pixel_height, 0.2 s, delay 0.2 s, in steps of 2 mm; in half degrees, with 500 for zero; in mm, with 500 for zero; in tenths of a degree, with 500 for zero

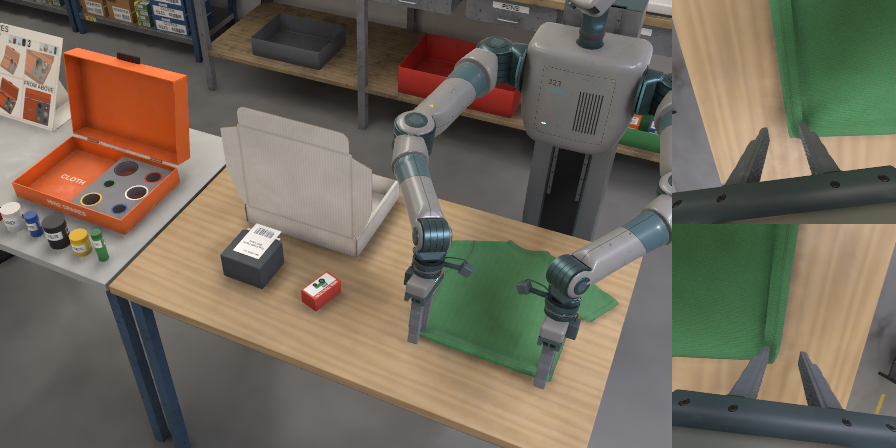R 148 1354 1154, -9 98 -20, -44 -22 -87, 48. L 410 1353 1023, -9 98 -19, 44 21 87, 49. Base. Camera 2183, -2 66 75, 100 3 0

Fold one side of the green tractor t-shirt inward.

R415333418496500502507 L541377418496500502506 B500500500
